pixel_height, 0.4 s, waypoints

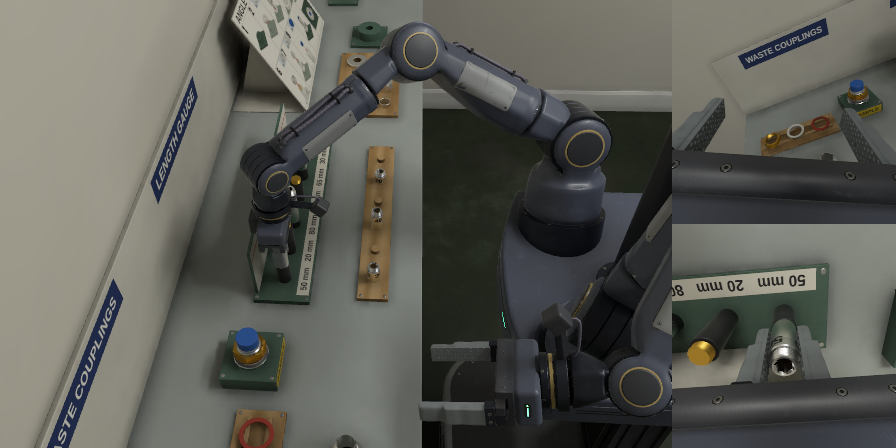R -154 963 794, 0 100 0, -8 0 -100, 24. L 84 726 395, -97 21 15, 22 43 88, 110. Base. Camera 1047, -4 74 67, 100 5 0

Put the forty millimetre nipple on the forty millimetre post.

R280253088500498500513 L435379321 B500500500
